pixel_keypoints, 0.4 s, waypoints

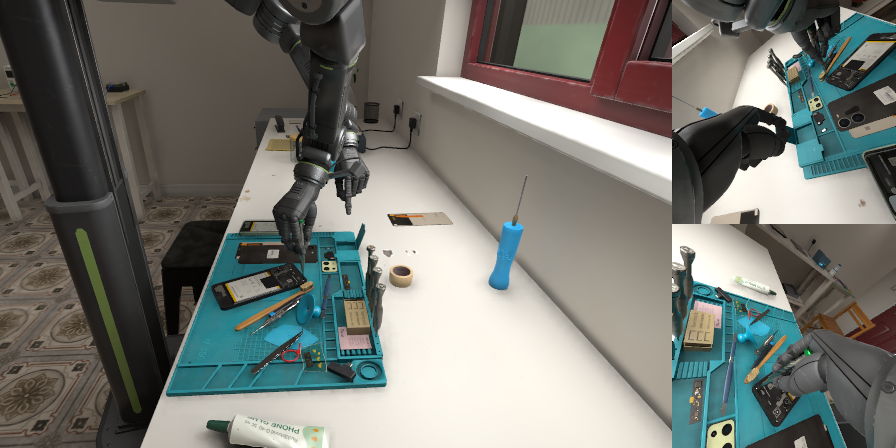R -62 41 684, 4 92 40, -58 34 -74, 1, tips 11 33 104, 21 47 106, 5 44 104, -8 34 52, -18 34 47. L 19 -51 850, -8 89 44, -38 -43 82, 0, tips 28 -65 79, 24 -89 104, 5 -33 54, -8 -32 49, -18 -31 46. Base. Camera 1180, 2 -89 -45

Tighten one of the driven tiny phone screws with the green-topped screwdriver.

R463441496469531499463536505t501503499i499496499m500500500r500500500l500500500 L512387500505462500509467500t500500500i500497498m500500500r500500500l500500500 B500500500
